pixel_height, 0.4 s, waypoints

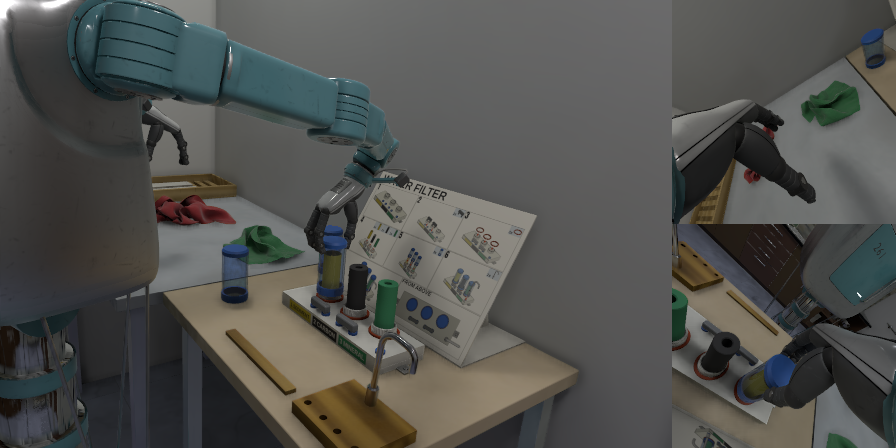R 18 334 1003, 0 100 1, -84 0 -55, 46, tips 14 14 124, 21 76 125, 3 75 125. L -395 234 1243, 0 100 0, -55 0 -84, 96, tips 15 12 123, 21 -106 124, 4 -106 125. Base. Camera 480, 2 28 96, 100 -7 0

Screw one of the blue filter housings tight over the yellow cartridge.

R331245143500603500485t504541487i499473492m501484495 L165161246 B500500500
